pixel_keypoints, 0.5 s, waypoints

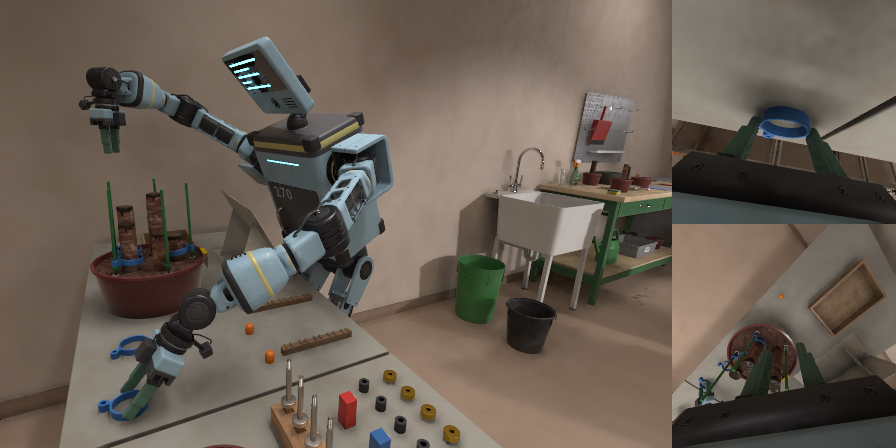R -712 -237 1170, -4 97 25, 1 -25 97, 34. L -395 335 705, -58 80 -14, 52 23 -82, 65. Base. Camera 1301, 4 -97 -25

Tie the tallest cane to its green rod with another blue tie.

R272329500272388500282387500 L333669494295767501292732488 B500500500
